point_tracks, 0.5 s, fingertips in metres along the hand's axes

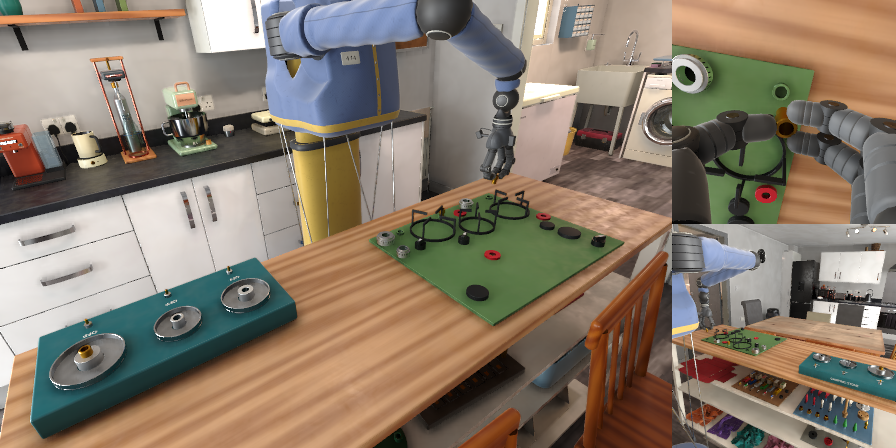R 552 -161 1287, 7 89 46, 79 -33 52, 8, tips 0 -18 158, 15 12 160, -15 14 161. Base. Camera 584, -7 -88 -47
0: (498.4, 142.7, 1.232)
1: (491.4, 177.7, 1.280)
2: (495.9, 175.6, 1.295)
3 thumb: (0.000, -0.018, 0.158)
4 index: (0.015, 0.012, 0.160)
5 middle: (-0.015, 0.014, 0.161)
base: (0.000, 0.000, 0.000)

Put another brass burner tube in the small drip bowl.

0: (476.9, 139.8, 1.155)
1: (470.9, 176.7, 1.206)
2: (474.5, 175.0, 1.217)
3 thumb: (0.000, -0.011, 0.155)
4 index: (0.015, 0.006, 0.157)
5 middle: (-0.015, 0.005, 0.156)
